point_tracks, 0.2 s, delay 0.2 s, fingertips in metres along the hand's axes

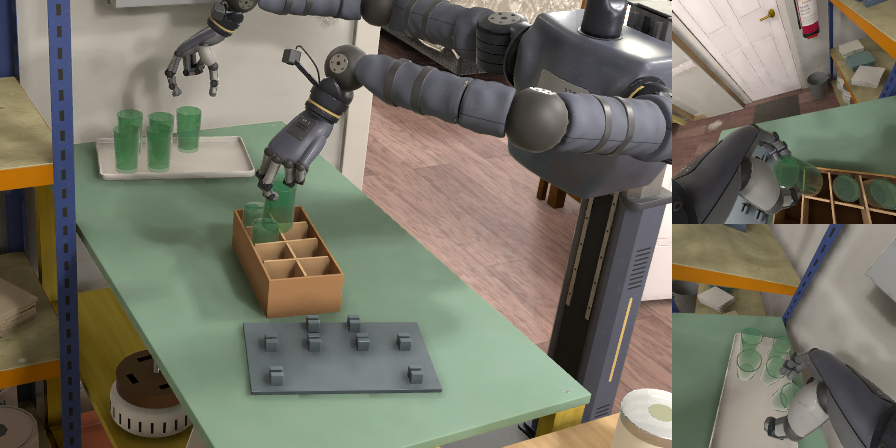R -297 -282 2225, 1 96 27, -98 -5 20, 63, tips 15 8 124, 24 86 125, 6 86 125, -10 40 66, -21 39 59. L -89 -65 1735, -14 73 66, 66 -43 62, 40, tips 15 -16 124, 24 -71 125, 6 -72 125, -10 -42 56, -22 -42 51. Base. Camera 1771, 9 -88 -46
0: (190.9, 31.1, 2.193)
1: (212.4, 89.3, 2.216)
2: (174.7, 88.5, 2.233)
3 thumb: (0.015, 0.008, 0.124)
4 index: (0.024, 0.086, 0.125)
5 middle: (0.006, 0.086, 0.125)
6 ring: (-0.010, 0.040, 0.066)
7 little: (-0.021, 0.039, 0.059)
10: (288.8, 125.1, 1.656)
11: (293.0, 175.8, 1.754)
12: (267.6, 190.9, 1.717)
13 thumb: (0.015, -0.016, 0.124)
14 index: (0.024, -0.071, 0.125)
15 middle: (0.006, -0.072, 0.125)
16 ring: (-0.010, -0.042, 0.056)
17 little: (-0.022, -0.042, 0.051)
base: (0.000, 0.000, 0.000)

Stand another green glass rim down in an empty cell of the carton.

0: (190.2, 40.8, 2.223)
1: (207.3, 97.4, 2.273)
2: (170.0, 91.6, 2.283)
10: (293.0, 134.0, 1.663)
11: (297.0, 197.8, 1.735)
12: (277.6, 205.7, 1.704)
13 thumb: (0.016, -0.032, 0.122)
14 index: (0.023, -0.062, 0.123)
15 middle: (0.006, -0.064, 0.123)
16 ring: (-0.010, -0.043, 0.056)
17 little: (-0.021, -0.041, 0.051)
